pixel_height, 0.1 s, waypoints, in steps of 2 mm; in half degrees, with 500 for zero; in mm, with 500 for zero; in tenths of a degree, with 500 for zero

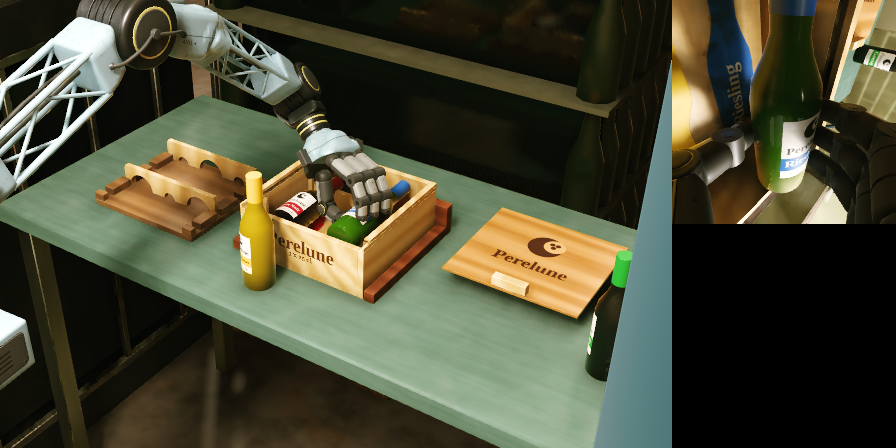R 40 952 1510, 44 63 -63, 55 -75 -37, 56, tips 0 -41 176, 30 38 178, 0 38 178, -30 37 178. Base. Camera 1943, 0 54 84, 100 0 0

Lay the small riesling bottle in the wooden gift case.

R358226483501500502485t500522494i500489498m500488498r500489498 B499500500
